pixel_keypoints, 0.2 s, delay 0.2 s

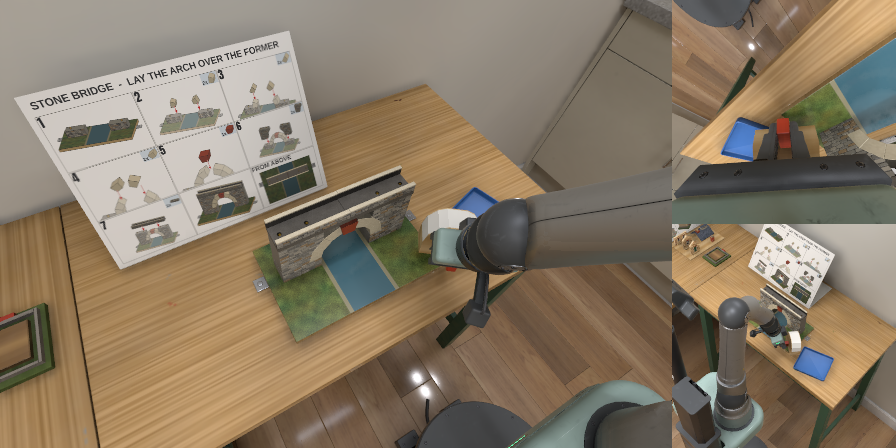R 193 59 603, 1 21 98, -99 -13 4, 15. Camera 598, 3 -56 -82

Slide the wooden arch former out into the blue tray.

R657474572647506551635499557
